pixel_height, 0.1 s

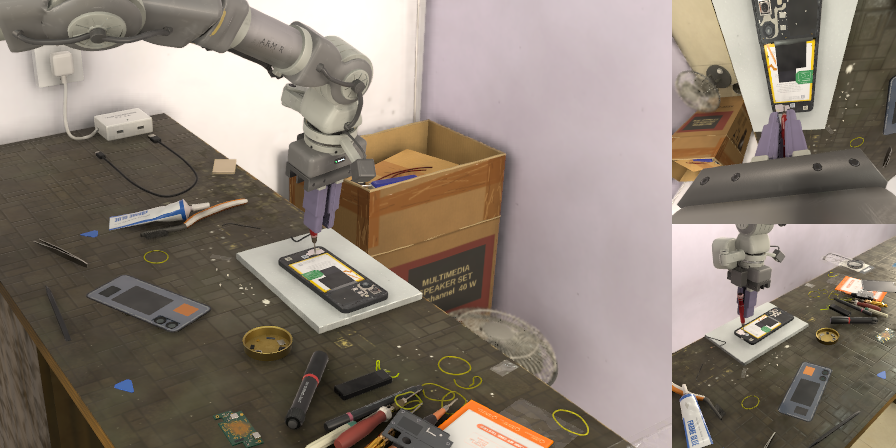R -17 589 1197, -10 98 16, -76 3 -64, 10. Camera 667, 0 45 89, 100 -1 0

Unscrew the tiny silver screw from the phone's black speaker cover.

R319218076501456496491
